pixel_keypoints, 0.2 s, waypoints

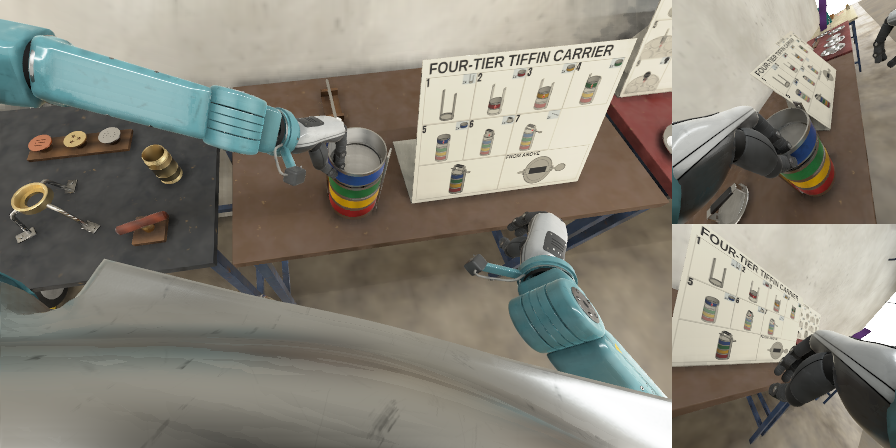R 313 20 533, 6 3 100, 63 -78 -1, 13, tips 15 33 124, 21 61 125, 5 60 125. L 1 -102 545, 23 47 85, -64 73 -23, 0, tips 15 -38 124, 21 -49 125, 4 -53 124. Base. Camera 619, 0 -44 -90

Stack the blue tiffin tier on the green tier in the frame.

R718516500668524500678507500t500500500i500500500m500499500 L482339505497419504504408504t503480492i499505498m501505497 B500500500
